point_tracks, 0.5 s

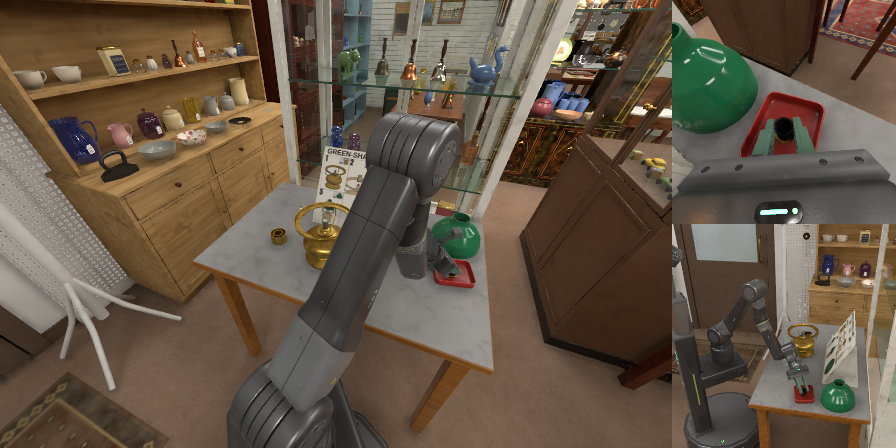R 370 136 800, 72 41 56, 25 61 -76, 25. Camera 643, 0 -78 -62
0: (433.8, 253.2, 0.732)
1: (448.7, 261.3, 0.817)
2: (457.2, 271.7, 0.783)

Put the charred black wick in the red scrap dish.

0: (433.4, 253.6, 0.732)
1: (446.2, 258.6, 0.826)
2: (459.8, 275.2, 0.773)
